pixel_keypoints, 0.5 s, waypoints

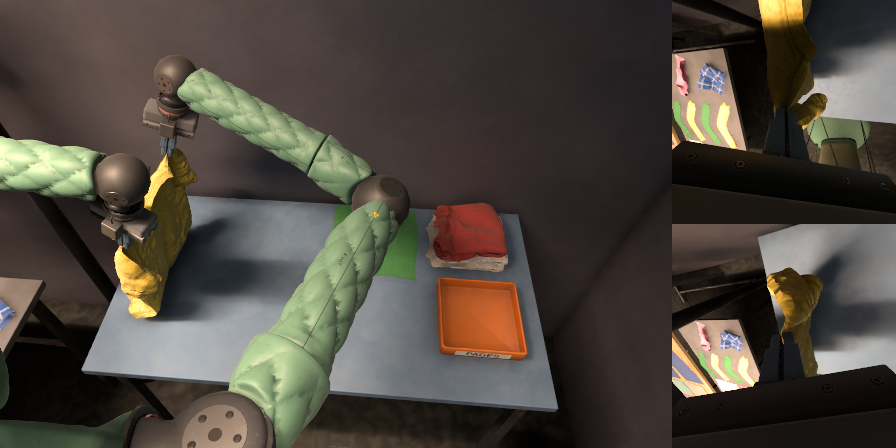R -403 -177 1135, -34 62 70, 94 23 25, 3. L -427 34 963, -33 52 79, 87 49 3, 2. Base. Camera 1097, -1 -63 -77

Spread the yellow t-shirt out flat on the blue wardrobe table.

R375365540359415535371421537 L334508546334554542328549542 B500500500
